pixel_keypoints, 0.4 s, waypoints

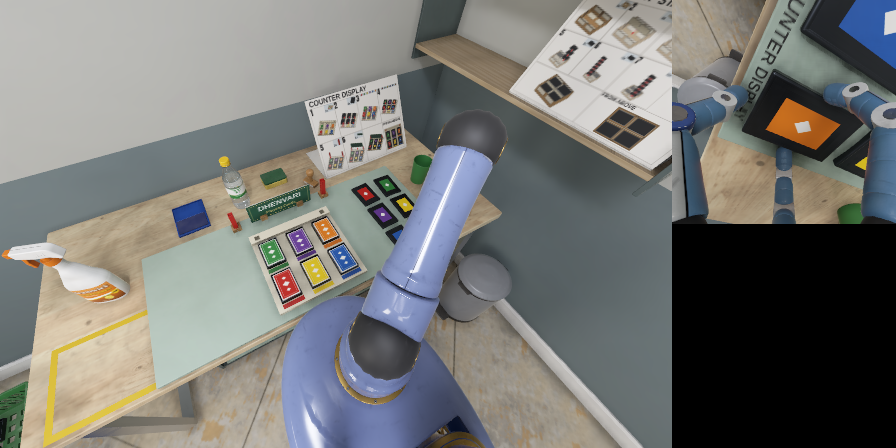R 325 24 918, -1 58 81, -48 -72 50, 77, tips 0 -44 147, 41 23 147, -42 24 146. Base. Camera 779, 0 -59 -81

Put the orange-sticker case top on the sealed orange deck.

R605469478601516484586491476t500503500i498499500m503498500
